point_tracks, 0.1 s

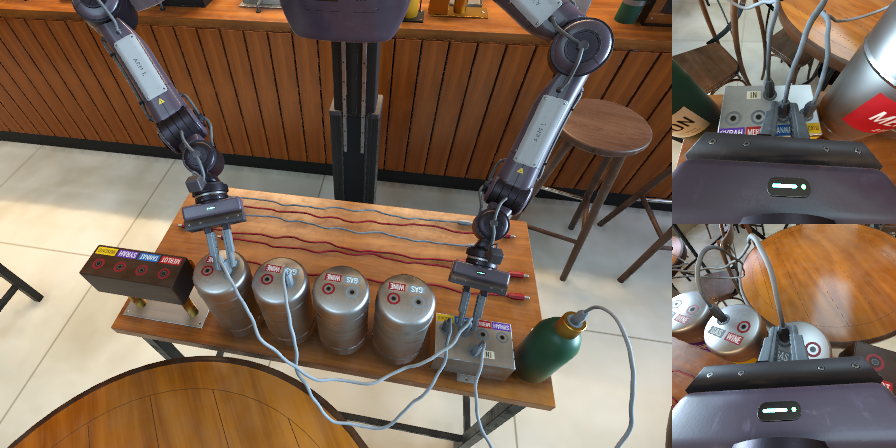R -217 76 744, 22 97 -7, -97 21 -12, 15. L 274 205 792, -24 97 -4, -95 -23 22, 15. Base. Camera 859, -3 -63 -78
0: (211.7, 202.1, 0.752)
1: (232.8, 259.7, 0.746)
2: (214.5, 263.7, 0.742)
10: (479.7, 265.4, 0.797)
11: (457.9, 319.2, 0.796)
12: (475.4, 324.1, 0.788)
base: (0.000, 0.000, 0.000)

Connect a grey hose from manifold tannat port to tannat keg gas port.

0: (212.5, 204.3, 0.757)
1: (229.8, 262.3, 0.751)
2: (219.4, 264.6, 0.748)
10: (478.9, 267.4, 0.802)
11: (460.9, 321.7, 0.801)
12: (470.7, 324.5, 0.796)
